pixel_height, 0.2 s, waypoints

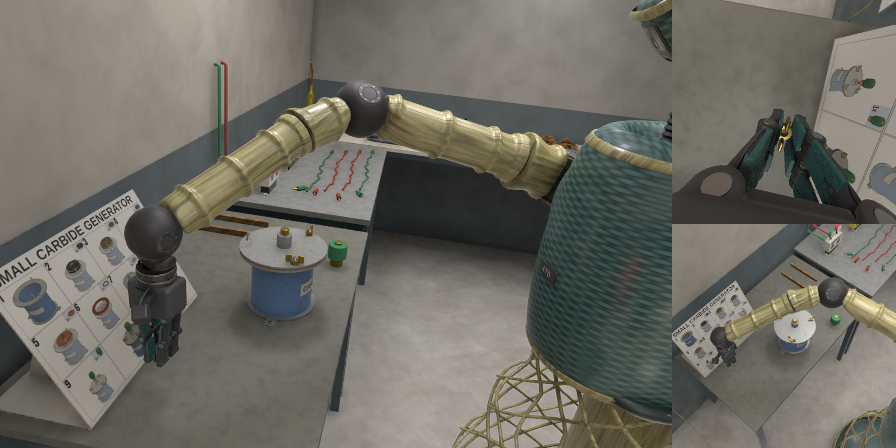R -259 580 674, -1 100 0, -95 -1 31, 13. Camera 660, 4 41 91, 100 -10 0

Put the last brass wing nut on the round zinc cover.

R175322107500500499487
